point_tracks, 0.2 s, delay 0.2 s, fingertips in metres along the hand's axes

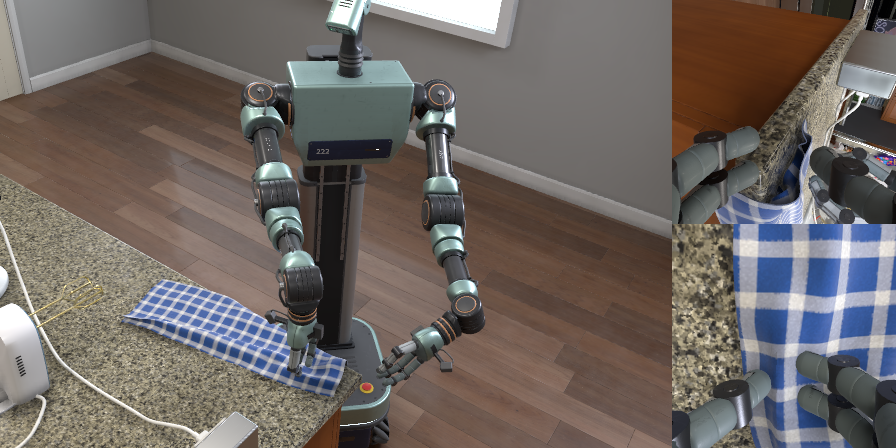R -76 307 1502, -5 80 60, 33 -55 77, 15, tips 0 -17 146, 12 16 147, -12 16 147. L 107 328 1522, -83 53 -19, -18 -57 -80, 31, tips 0 25 145, 12 -23 146, -12 -23 146. Camera 2061, 6 -82 -56
0: (300.9, 324.6, 1.431)
1: (296.9, 369.8, 1.489)
2: (303.0, 358.3, 1.516)
3 thumb: (0.000, -0.017, 0.146)
4 index: (0.012, 0.016, 0.147)
5 middle: (-0.012, 0.016, 0.147)
10: (427.2, 341.2, 1.546)
11: (382.2, 367.1, 1.502)
12: (385.1, 376.4, 1.543)
13 thumb: (0.000, 0.025, 0.145)
14 index: (0.012, -0.023, 0.146)
15 middle: (-0.012, -0.023, 0.146)

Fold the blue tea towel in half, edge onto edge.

0: (300.6, 329.6, 1.439)
1: (296.6, 374.3, 1.497)
2: (302.7, 362.8, 1.524)
3 thumb: (0.000, -0.018, 0.145)
4 index: (0.012, 0.015, 0.146)
10: (427.2, 341.2, 1.546)
11: (382.2, 367.2, 1.502)
12: (385.1, 376.4, 1.542)
13 thumb: (0.000, 0.024, 0.145)
14 index: (0.012, -0.023, 0.147)
15 middle: (-0.012, -0.024, 0.146)
